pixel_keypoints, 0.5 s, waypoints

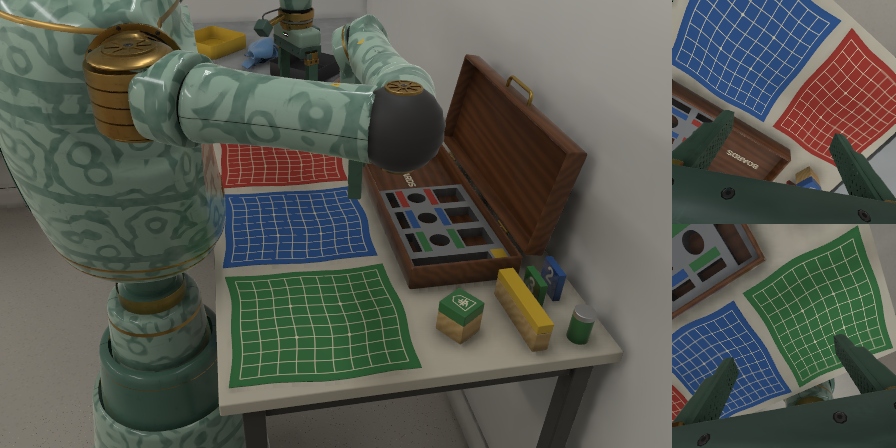R 34 -80 1001, -2 83 56, -10 55 -83, 97. L -78 -286 1263, -2 83 56, -54 -48 69, 97. Base. Camera 1537, 1 -83 -56

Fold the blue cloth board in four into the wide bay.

R504348543515423534488468549 L457238518439313509477334527
